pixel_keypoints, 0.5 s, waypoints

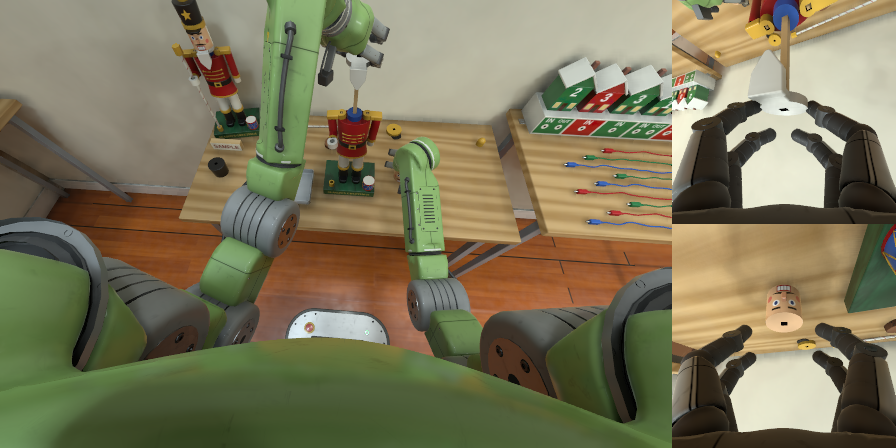R 225 -192 796, 19 -19 96, -95 -27 13, 70, tips 18 -43 147, 18 43 146, -18 43 147, -18 -43 147. L 49 -346 487, 36 -31 88, -88 -43 21, 46, tips 18 31 147, 18 -32 147, -18 -17 144, -18 17 144. Base. Camera 732, 0 -43 -90

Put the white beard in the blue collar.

R573406501584415500554404501t500499500i500500500m500500500r500501501 L503213534512239523536251530t500494499i500510498m500495501r500505501 B500500500
